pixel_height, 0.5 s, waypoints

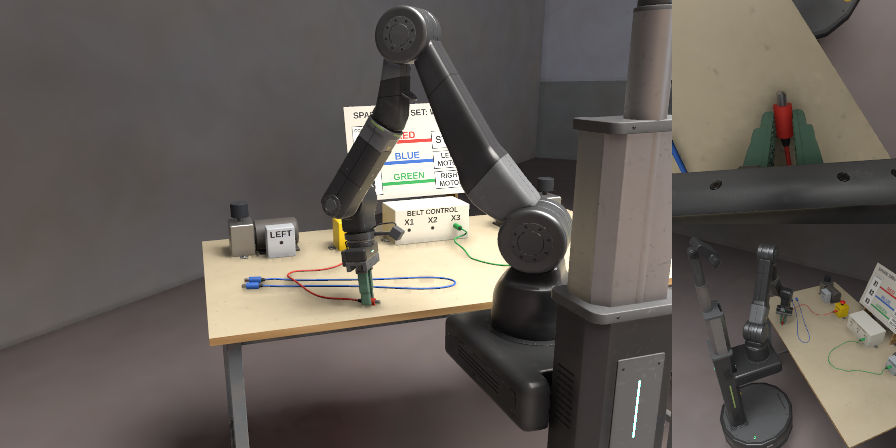R 56 494 1206, 9 98 -15, -31 -12 -94, 15. Base. Camera 509, -1 26 97, 100 3 0

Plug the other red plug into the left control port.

R373268074501489500485 B500500500
